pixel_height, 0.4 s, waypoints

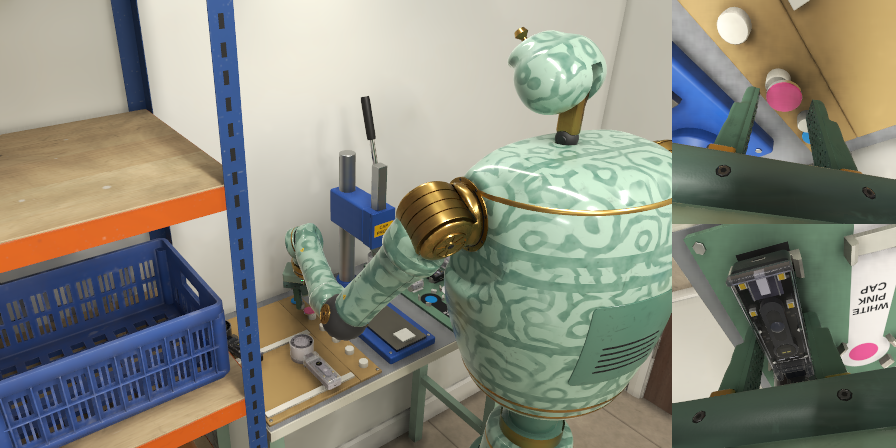R 418 921 1381, -15 96 22, -83 0 -56, 35. L -71 911 1288, 2 98 18, -98 -1 19, 42. Base. Camera 930, 0 47 88, 100 0 0

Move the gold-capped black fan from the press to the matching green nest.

R493288005500500500494 L308306015500500500500 B500500500
